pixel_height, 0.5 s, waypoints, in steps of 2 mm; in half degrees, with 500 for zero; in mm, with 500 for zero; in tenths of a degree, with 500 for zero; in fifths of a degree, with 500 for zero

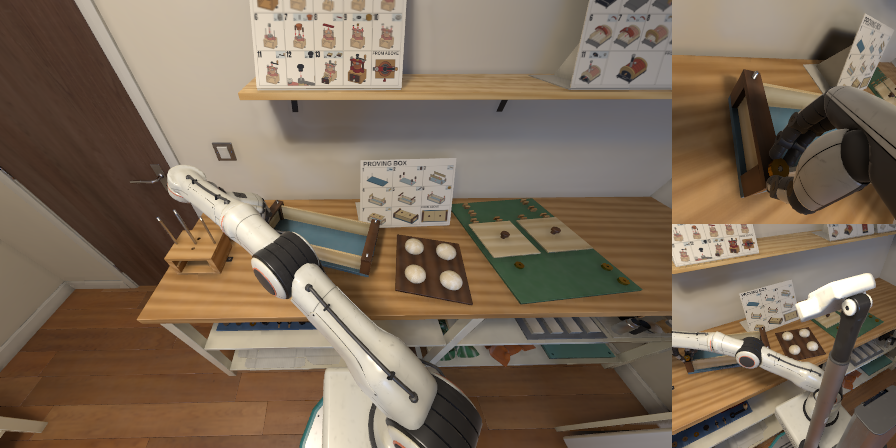R -312 605 616, 0 100 1, 80 0 59, 21, tips 19 45 177, 34 85 178, 9 88 178, -14 61 79, -31 59 72. Base. Head 0 44. Camera 1614, 0 70 72, 100 0 0

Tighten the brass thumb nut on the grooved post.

R253224508500484500509t500495500i500505500m500504500r500500500l501500500 B500500500
